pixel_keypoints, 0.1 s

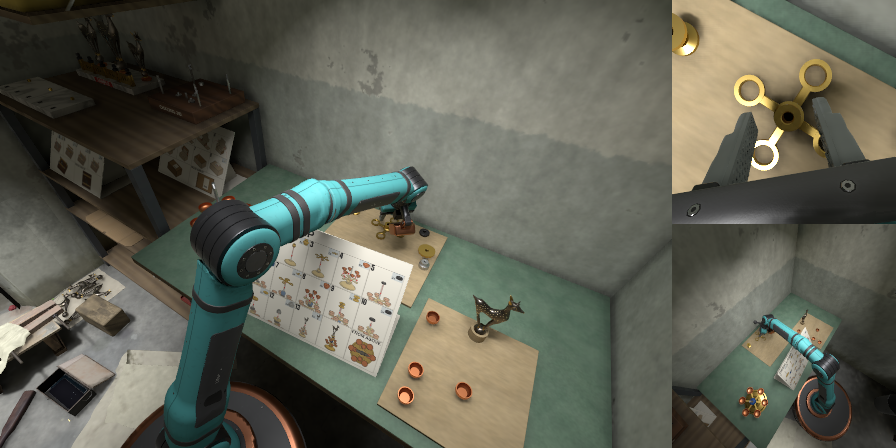R 188 -26 1128, -9 39 92, 99 -9 13, 48. Camera 805, 2 -74 -67

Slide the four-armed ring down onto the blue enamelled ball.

R562468507
